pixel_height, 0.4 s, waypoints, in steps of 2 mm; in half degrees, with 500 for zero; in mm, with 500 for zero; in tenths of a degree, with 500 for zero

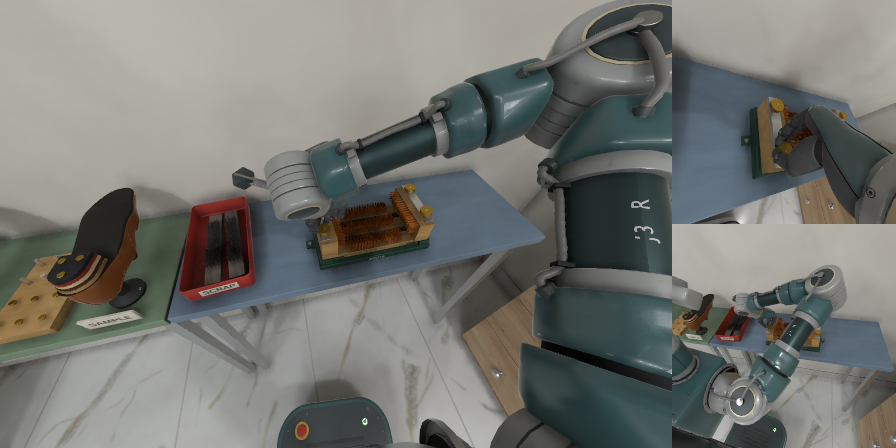R -36 380 332, -3 100 0, 32 1 95, 11, tips 20 36 122, 23 56 123, 7 68 126, -10 43 56, -22 42 51. Base. Camera 1300, 0 75 66, 100 0 0

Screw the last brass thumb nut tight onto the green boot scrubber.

R322226459499515498493t497497501i500505502m499497499r500499503l501499503 B500500499
